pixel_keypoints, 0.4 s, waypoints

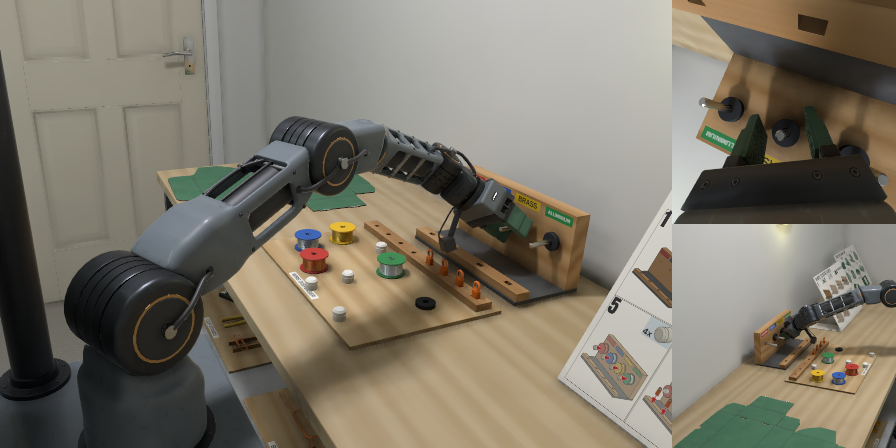R 329 9 1155, 79 58 21, -37 17 92, 48. Base. Camera 1314, 2 -93 -37

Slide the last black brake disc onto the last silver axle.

R608434431656513453623520443 B500500500
